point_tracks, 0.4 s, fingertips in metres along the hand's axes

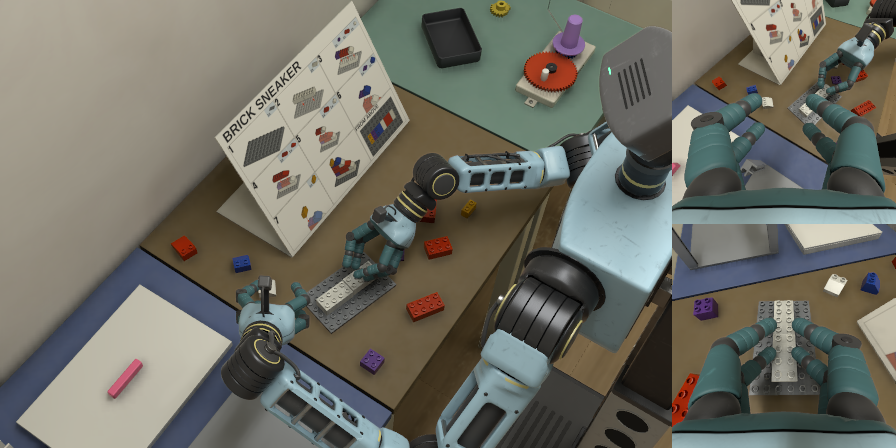R 42 81 1614, -62 76 20, -63 -63 45, 15, tips 19 -15 131, 19 16 131, -19 16 131, -19 -17 131. L -96 119 1414, 9 -36 93, 100 6 -7, 44, tips 19 30 131, 19 -30 131, -19 -31 131, -19 30 131. Base. Camera 1446, -2 -56 -83
0: (399.3, 217.7, 1.590)
1: (363.9, 273.3, 1.606)
2: (351.9, 260.9, 1.621)
3 thumb: (0.019, -0.015, 0.131)
4 index: (0.019, 0.016, 0.131)
5 middle: (-0.019, 0.016, 0.131)
6 ring: (-0.019, -0.017, 0.131)
10: (263.5, 332.0, 1.302)
11: (295.3, 298.0, 1.411)
12: (255.8, 295.5, 1.416)
13 thumb: (0.019, 0.030, 0.131)
14 index: (0.019, -0.030, 0.131)
15 middle: (-0.019, -0.031, 0.131)
16 ring: (-0.019, 0.030, 0.131)
base: (0.000, 0.000, 0.000)

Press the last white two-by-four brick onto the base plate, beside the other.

0: (399.9, 216.6, 1.588)
1: (362.5, 270.3, 1.606)
2: (354.3, 261.9, 1.617)
3 thumb: (0.019, -0.012, 0.130)
4 index: (0.019, 0.012, 0.130)
5 middle: (-0.019, 0.012, 0.130)
6 ring: (-0.019, -0.013, 0.130)
10: (263.5, 332.0, 1.302)
11: (295.3, 298.1, 1.411)
12: (255.8, 295.5, 1.416)
14 index: (0.019, -0.031, 0.131)
15 middle: (-0.019, -0.030, 0.131)
